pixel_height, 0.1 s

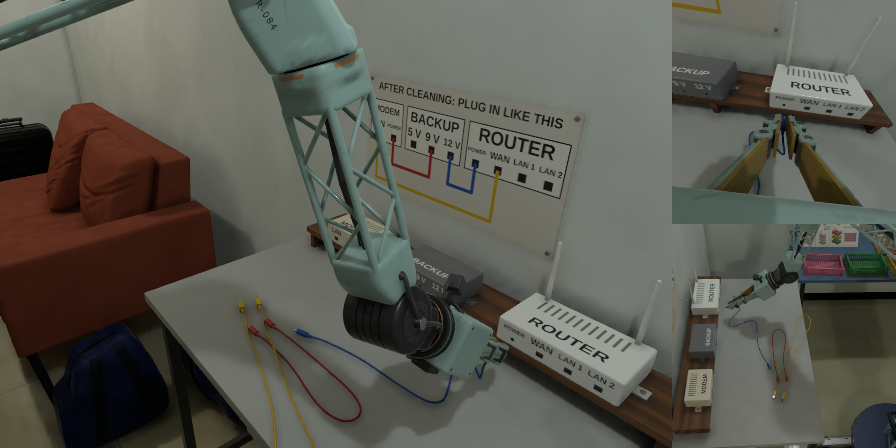R 279 575 682, 62 59 51, 63 0 -77, 11. Base. Camera 672, 0 44 90, 100 -1 0

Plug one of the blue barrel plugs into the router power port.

R492346099500501500490 B500500500
